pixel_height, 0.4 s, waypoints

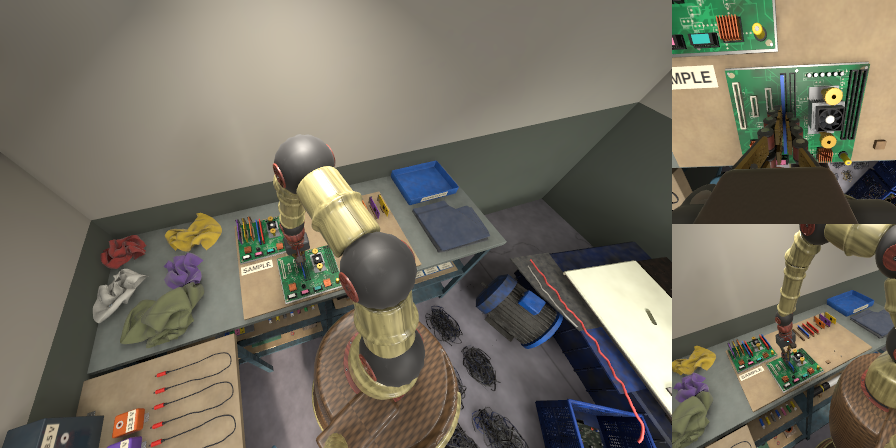R -148 965 499, 0 100 0, 95 0 30, 4. Base. Camera 1045, 0 81 59, 100 0 0

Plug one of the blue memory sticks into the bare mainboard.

R300261078500500500496 B500500500
